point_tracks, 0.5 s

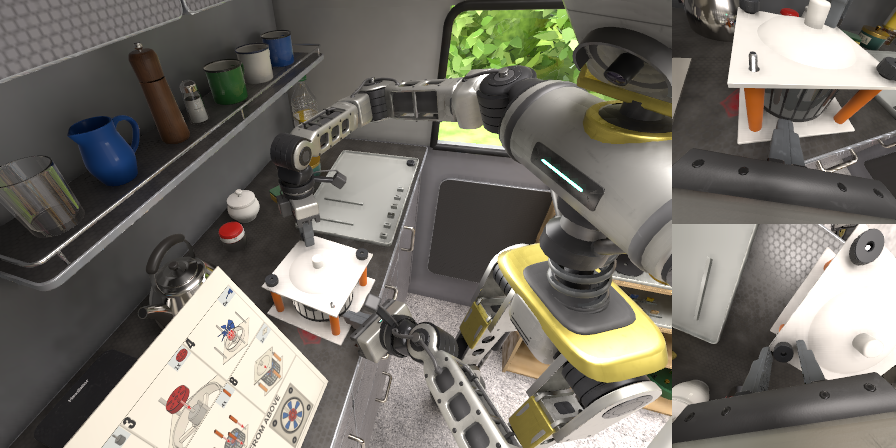R -66 24 769, 7 75 66, 36 60 -72, 35. L 30 192 705, -57 1 82, 71 -50 50, 0. Base. Camera 1491, -8 -75 -66
0: (297.5, 190.1, 0.690)
1: (301.8, 226.1, 0.789)
2: (309.0, 241.4, 0.750)
10: (391.0, 331.4, 0.606)
11: (353.0, 313.6, 0.710)
12: (346.3, 319.8, 0.700)
base: (0.000, 0.000, 0.000)

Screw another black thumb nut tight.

0: (297.0, 190.2, 0.691)
1: (303.8, 230.9, 0.777)
2: (306.7, 236.3, 0.763)
10: (390.9, 334.4, 0.611)
11: (353.8, 317.9, 0.715)
12: (347.2, 324.2, 0.705)
